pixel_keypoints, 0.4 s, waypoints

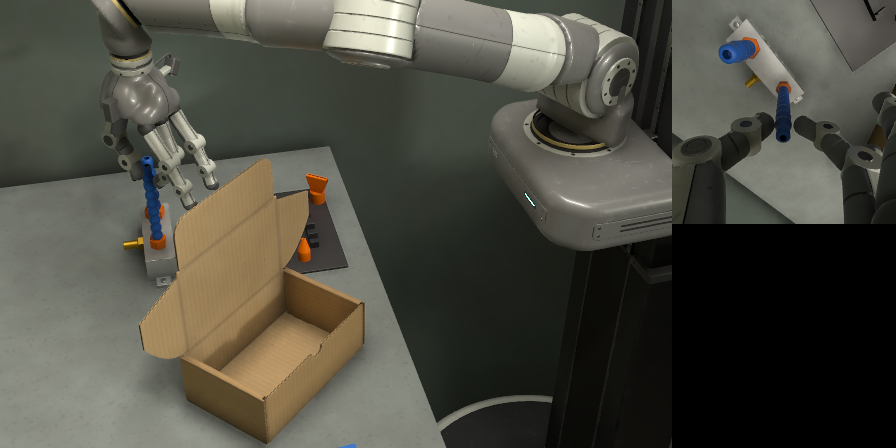R -286 -80 1547, 1 80 60, 87 29 -41, 19, tips 0 -22 176, 30 95 176, 0 20 178, -30 100 175. Base. Camera 1040, -2 -80 -60

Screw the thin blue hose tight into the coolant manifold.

R302317500299423492327415508t500498500i500524485m500502500r500518488 B500500500
